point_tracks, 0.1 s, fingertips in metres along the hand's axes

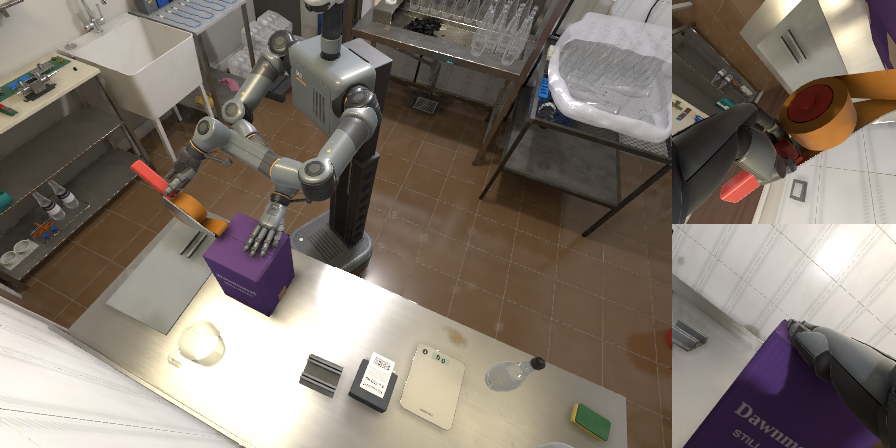R -211 68 1089, -19 86 46, -30 40 -87, 27, tips 52 105 74, 33 143 96, 6 153 101, -22 145 97. L -494 -94 980, -50 77 -40, 49 -12 -86, 16, tips 17 -28 123, 25 -61 125, 6 -60 125, -14 -60 120. Base. Camera 1195, 4 -56 -83
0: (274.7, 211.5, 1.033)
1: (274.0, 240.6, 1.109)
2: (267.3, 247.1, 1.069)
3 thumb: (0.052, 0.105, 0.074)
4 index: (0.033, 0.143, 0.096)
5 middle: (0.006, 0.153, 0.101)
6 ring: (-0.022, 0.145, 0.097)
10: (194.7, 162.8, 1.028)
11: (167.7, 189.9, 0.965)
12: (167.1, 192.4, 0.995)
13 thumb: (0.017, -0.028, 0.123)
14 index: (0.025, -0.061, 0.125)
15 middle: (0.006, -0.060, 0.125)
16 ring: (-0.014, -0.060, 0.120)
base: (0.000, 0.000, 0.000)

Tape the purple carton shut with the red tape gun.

0: (274.8, 213.1, 1.039)
1: (273.9, 241.6, 1.116)
2: (267.3, 248.1, 1.076)
3 thumb: (0.053, 0.104, 0.074)
4 index: (0.034, 0.143, 0.096)
5 middle: (0.006, 0.152, 0.102)
6 ring: (-0.022, 0.144, 0.099)
10: (197.5, 160.7, 1.008)
11: (169.8, 188.5, 0.951)
12: (168.4, 189.3, 0.967)
13 thumb: (0.018, -0.062, 0.109)
14 index: (0.023, -0.036, 0.114)
15 middle: (0.006, -0.047, 0.119)
16 ring: (-0.014, -0.057, 0.119)
